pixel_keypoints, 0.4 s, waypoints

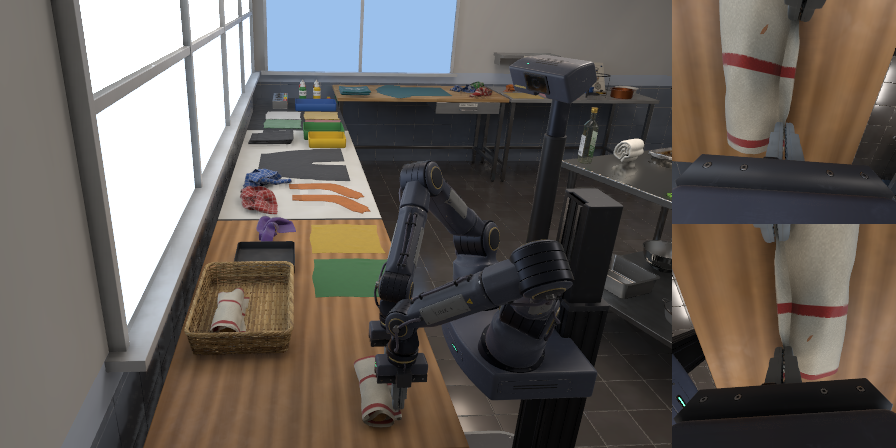R 136 356 1398, -2 92 39, -100 1 -8, 2. L 142 408 1269, -2 92 39, 100 -1 8, 3. Base. Camera 905, 2 -92 -39

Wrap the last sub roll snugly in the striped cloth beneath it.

R556649500559709500547709500 L564700500569764500553764499
